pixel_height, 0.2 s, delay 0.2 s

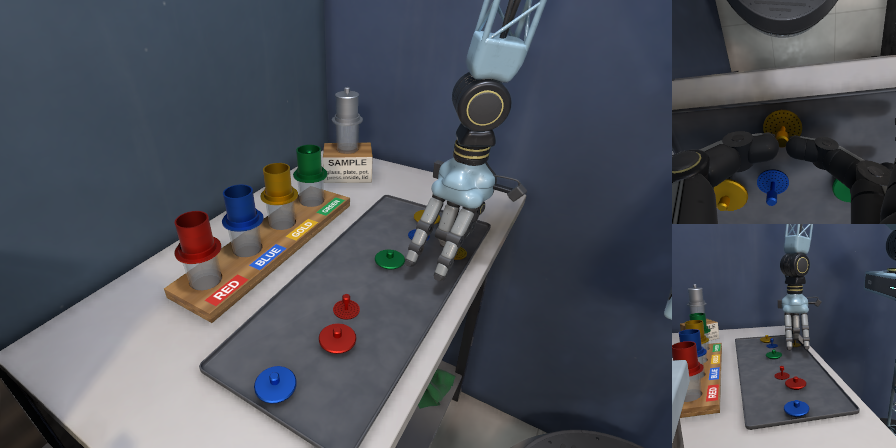R 227 490 674, 0 100 -1, -67 -1 -75, 6, tips 0 -17 158, 30 114 165, 0 12 160, -30 114 165. Camera 530, -1 55 83, 100 2 0

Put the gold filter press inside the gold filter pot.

R450207113500512500494t500506497i500487509m500490495r500488508
